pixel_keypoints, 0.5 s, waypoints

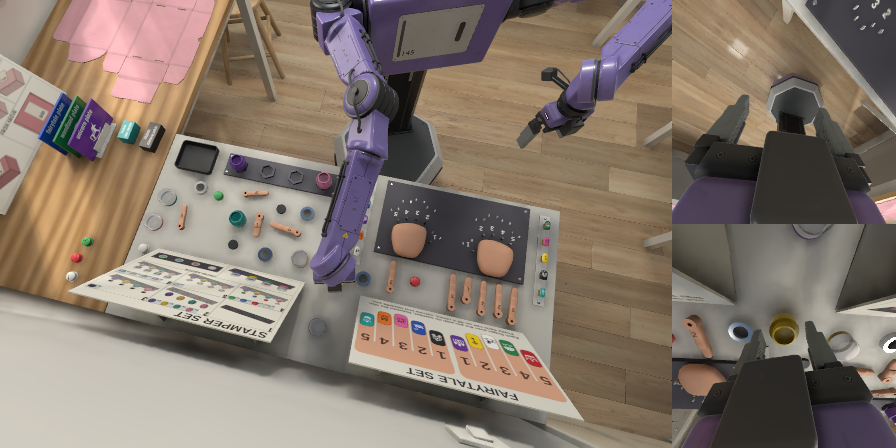R -2 137 937, 3 28 96, -100 4 1, 58. L 511 -218 907, 2 29 96, -96 27 -6, 94. Base. Camera 984, -3 -29 -96

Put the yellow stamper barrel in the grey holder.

R497569525514579522483581522 L732325500 B500500500
